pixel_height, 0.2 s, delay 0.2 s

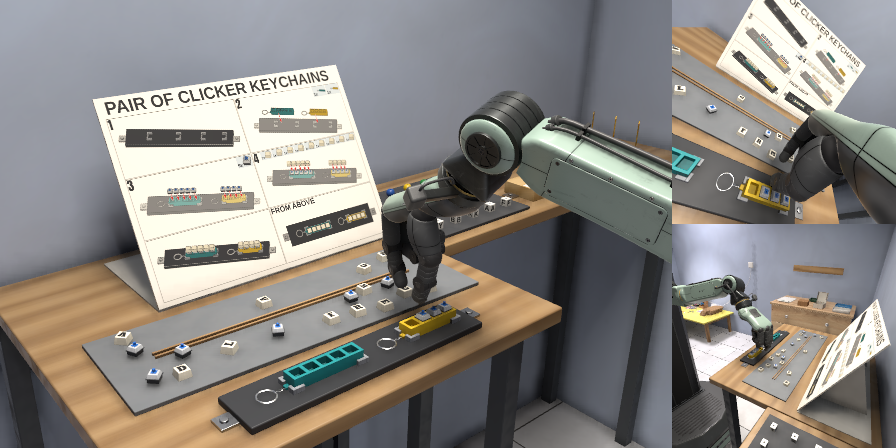R 94 425 845, -1 100 4, -47 -4 88, 10, tips 20 36 149, 21 77 150, 8 52 89, -13 48 80. Base. Camera 486, 0 38 93, 100 0 0

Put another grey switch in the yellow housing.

R398266061498565501499t500500500i499500500m500500499r500500500 B500500500
